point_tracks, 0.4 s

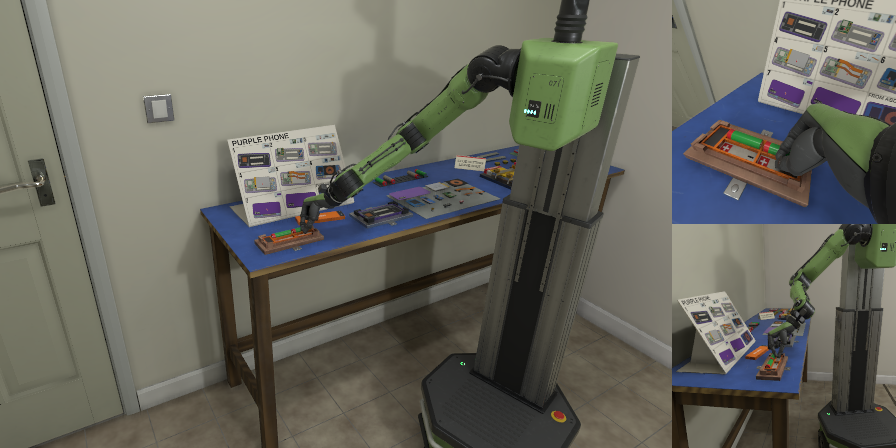R -103 12 1542, -38 90 20, -52 -39 76, 0, tips 14 37 125, 18 46 123, 7 43 69, -10 41 60. Base. Camera 722, 1 -90 -44
0: (316.9, 192.4, 1.518)
1: (304.3, 228.0, 1.535)
2: (301.3, 225.5, 1.550)
3: (0.014, 0.037, 0.125)
4: (0.018, 0.046, 0.123)
5: (0.007, 0.043, 0.069)
6: (-0.010, 0.041, 0.060)
base: (0.000, 0.000, 0.000)

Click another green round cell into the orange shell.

0: (316.0, 194.5, 1.527)
1: (303.7, 230.0, 1.543)
2: (300.8, 227.5, 1.559)
3: (0.015, 0.043, 0.123)
4: (0.018, 0.049, 0.124)
